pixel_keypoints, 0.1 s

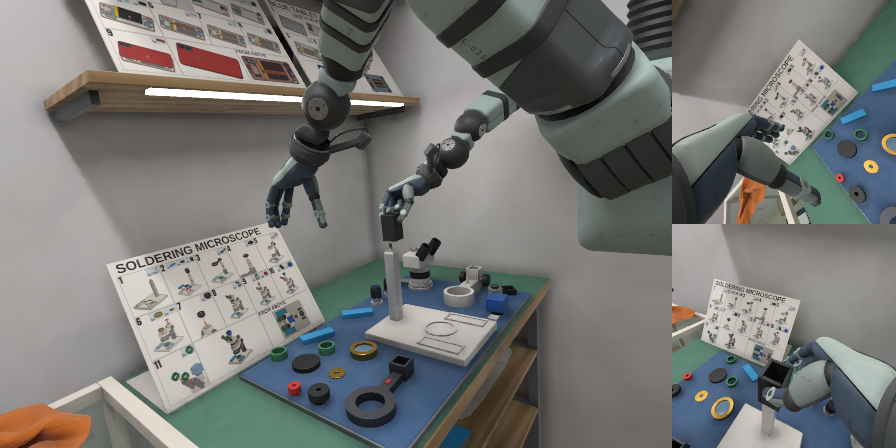R 126 -13 847, -33 88 -34, -75 -3 66, 17, tips 12 19 104, 12 59 105, 5 38 53, -8 36 47. L -60 -4 644, 11 98 17, 76 3 -65, 81, tips 13 10 103, 18 -89 104, 3 -89 105, -11 -90 102. Base. Camera 420, -11 -98 -18

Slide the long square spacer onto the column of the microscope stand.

R567434505557501511548501499t502521494i504478493m500500501r500500500 L455389501486496501445494501 B500500500
